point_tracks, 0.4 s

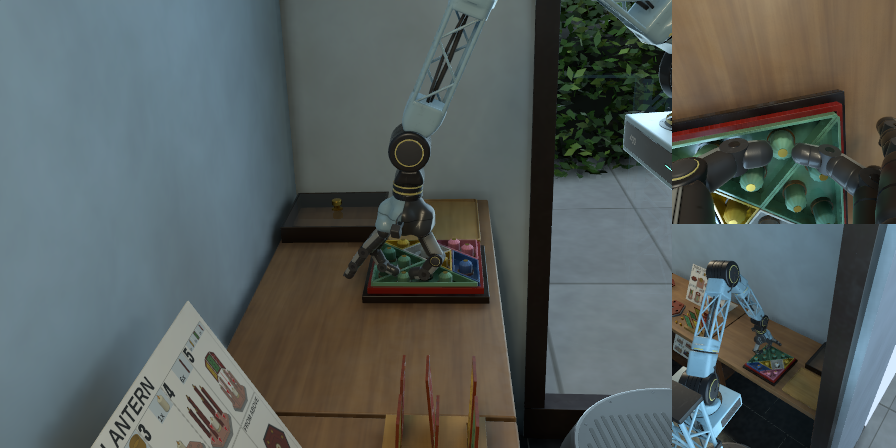R 138 105 1614, -1 92 40, -94 -15 31, 18, tips 0 -24 158, 30 107 171, 0 18 160, -30 108 170. Base. Camera 1551, -6 -93 -37
0: (405.0, 220.7, 1.566)
1: (411.1, 275.7, 1.608)
2: (393.2, 272.5, 1.620)
3: (0.000, -0.024, 0.158)
4: (0.030, 0.107, 0.171)
5: (0.000, 0.018, 0.160)
6: (-0.030, 0.108, 0.170)
base: (0.000, 0.000, 0.000)

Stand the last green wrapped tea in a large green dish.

0: (405.0, 220.8, 1.566)
1: (411.5, 275.9, 1.608)
2: (392.7, 272.5, 1.620)
3: (0.000, -0.025, 0.158)
5: (0.000, 0.019, 0.161)
